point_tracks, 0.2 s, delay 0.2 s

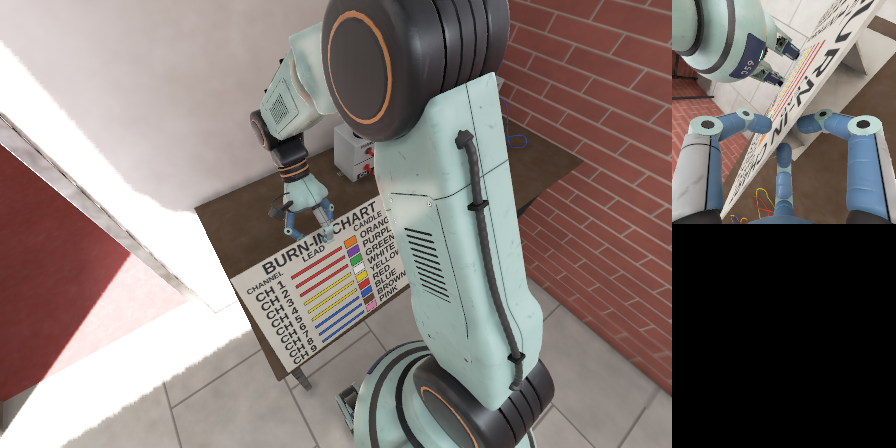R -31 33 611, 31 85 42, -49 -23 84, 31, tips 0 -23 133, 21 12 133, -20 12 133. Base. Head -28 54. Camera 749, 0 -59 -81
0: (301.5, 189.1, 0.560)
1: (326.4, 240.9, 0.589)
2: (316.2, 234.5, 0.632)
3: (0.000, -0.023, 0.133)
4: (0.021, 0.012, 0.133)
5: (-0.020, 0.012, 0.133)
base: (0.000, 0.000, 0.000)
head: (-0.487, 0.940)

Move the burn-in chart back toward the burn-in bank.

0: (302.6, 189.5, 0.556)
1: (326.0, 240.6, 0.591)
2: (318.7, 236.1, 0.622)
3: (0.000, -0.016, 0.133)
4: (0.013, 0.008, 0.133)
5: (-0.013, 0.008, 0.133)
